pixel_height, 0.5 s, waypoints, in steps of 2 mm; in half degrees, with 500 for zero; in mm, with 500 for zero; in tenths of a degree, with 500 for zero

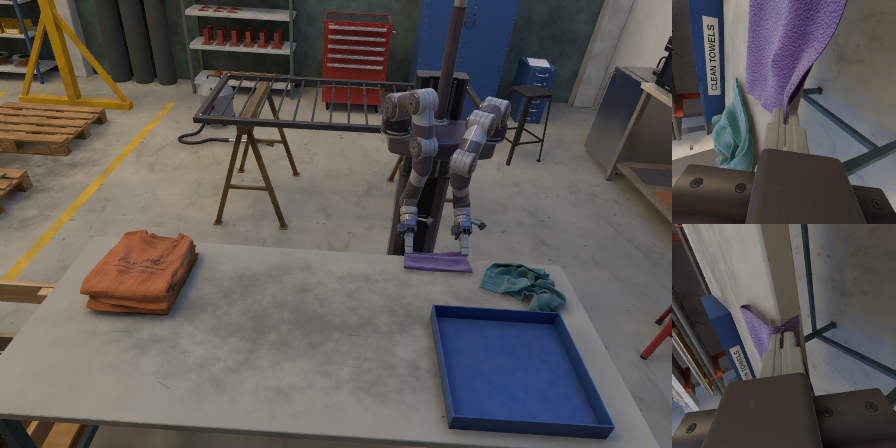R 345 1124 1393, -4 51 -86, 2 86 51, 2. L 569 1122 1395, -4 50 -87, 3 87 50, 3. Base. Camera 1952, 3 58 81, 100 -5 0

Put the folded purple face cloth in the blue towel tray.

R408251413499500500510 L463252414500500500502 B500500500
